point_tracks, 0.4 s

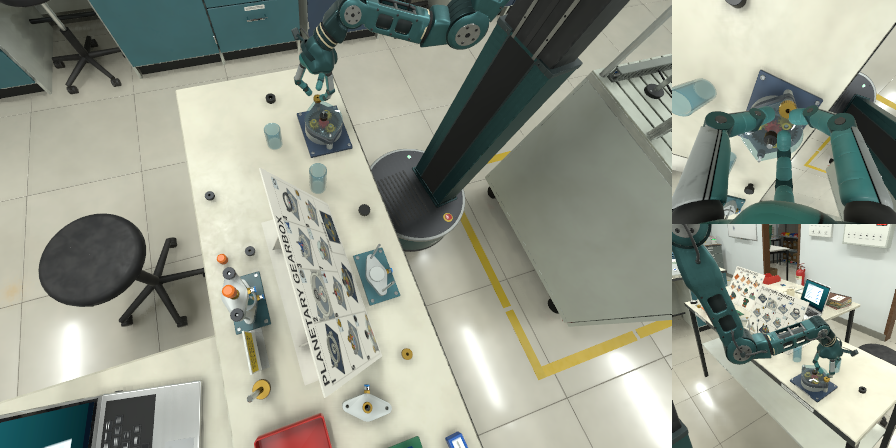R -55 -387 880, -10 37 92, 97 -16 17, 24, tips 0 -21 150, 14 8 149, -21 12 152. Base. Camera 787, 6 -37 -93
0: (317.8, 53.0, 0.769)
1: (308.4, 90.5, 0.876)
2: (323.3, 89.2, 0.884)
3: (0.000, -0.021, 0.150)
4: (0.014, 0.008, 0.149)
5: (-0.021, 0.012, 0.152)
base: (0.000, 0.000, 0.000)

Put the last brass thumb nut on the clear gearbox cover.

0: (323.7, 57.0, 0.736)
1: (305.2, 96.0, 0.832)
2: (323.3, 93.6, 0.853)
3: (0.000, -0.025, 0.153)
4: (0.023, 0.013, 0.152)
5: (-0.023, 0.013, 0.153)
